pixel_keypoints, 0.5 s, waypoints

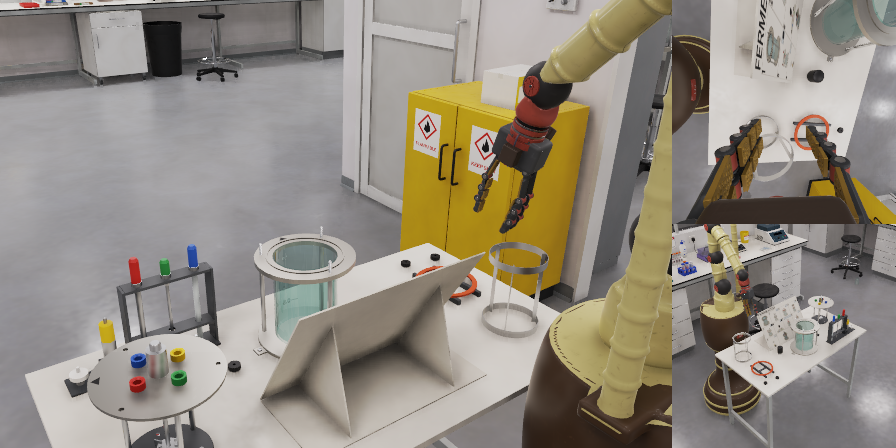R 318 -24 1259, -18 78 60, -69 -53 49, 60. Base. Camera 810, 1 -91 -41

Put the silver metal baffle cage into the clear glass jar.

R690420585690510557671486577 B500500500
